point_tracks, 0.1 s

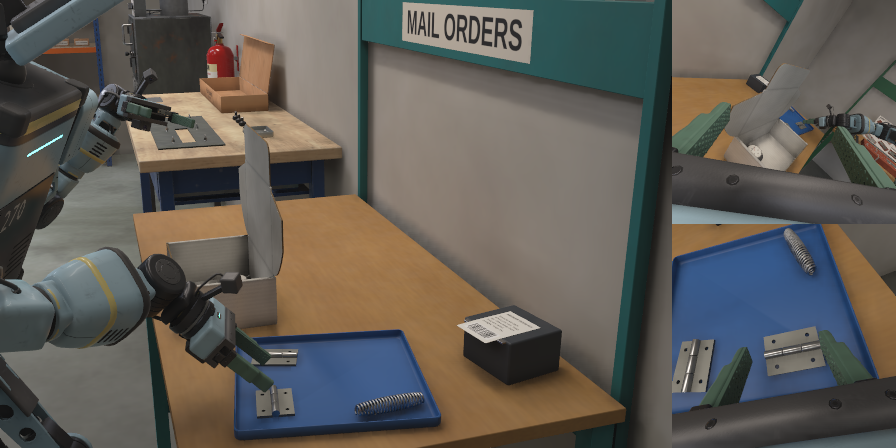R -111 219 1168, 72 63 30, 13 30 -95, 73. L -374 -237 1731, 72 27 -64, -64 -9 -76, 110. Base. Camera 1421, -1 -95 -30
0: (200.1, 320.9, 1.132)
1: (260.3, 353.7, 1.212)
2: (262.6, 383.1, 1.123)
10: (137.5, 107.8, 1.807)
11: (143.7, 111.2, 1.681)
12: (190.4, 122.4, 1.781)
base: (0.000, 0.000, 0.000)

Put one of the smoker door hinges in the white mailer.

0: (202.7, 328.7, 1.135)
1: (262.6, 360.9, 1.214)
2: (265.2, 390.8, 1.126)
10: (137.5, 107.8, 1.808)
11: (143.7, 111.2, 1.682)
12: (190.4, 122.4, 1.781)
